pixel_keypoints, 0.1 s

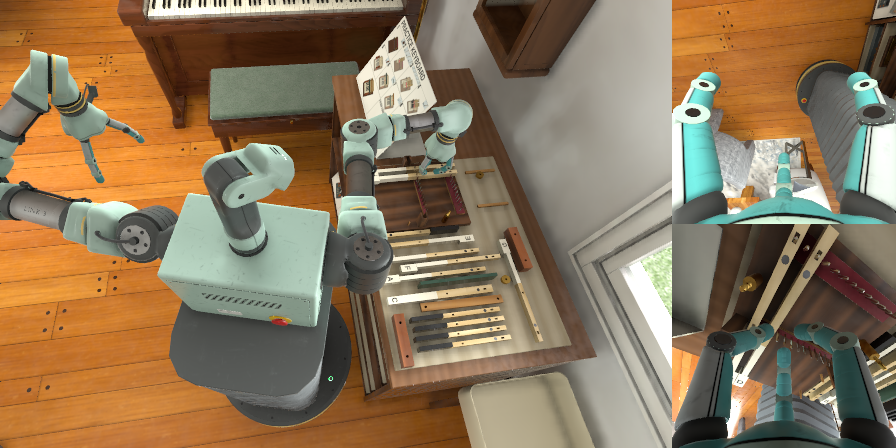R 305 -182 1222, -8 45 89, 14 89 -44, 27, tips 0 -22 147, 19 11 146, -19 11 147. L -580 -184 953, -5 47 88, 84 -46 29, 142, tips 0 82 147, 71 -41 147, -71 -41 147. Base. Camera 1082, 5 -47 -88

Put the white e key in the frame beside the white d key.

R603395459588419464593441460t500501500i500500500m500500500 L247340500 B500500500
